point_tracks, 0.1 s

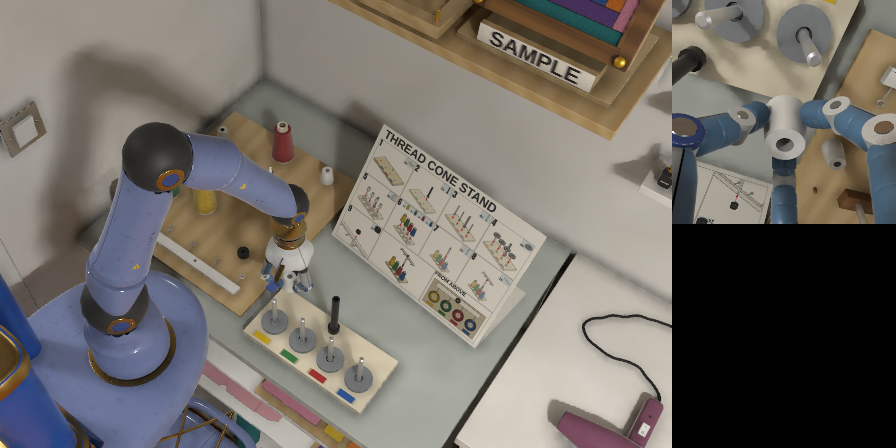R -93 113 1530, -4 59 81, -68 -61 41, 25, tips 0 -20 146, 18 10 146, -18 10 146. Base. Camera 1439, 4 -59 -80
0: (288.5, 245.7, 1.433)
1: (296.4, 286.1, 1.521)
2: (282.1, 271.9, 1.539)
3: (0.000, -0.020, 0.146)
4: (0.018, 0.010, 0.146)
5: (-0.018, 0.010, 0.146)
base: (0.000, 0.000, 0.000)

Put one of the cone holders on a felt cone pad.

0: (304.1, 258.1, 1.396)
1: (308.5, 296.7, 1.486)
2: (299.4, 286.2, 1.500)
3: (0.000, -0.009, 0.142)
4: (0.005, 0.003, 0.139)
5: (-0.005, 0.003, 0.139)
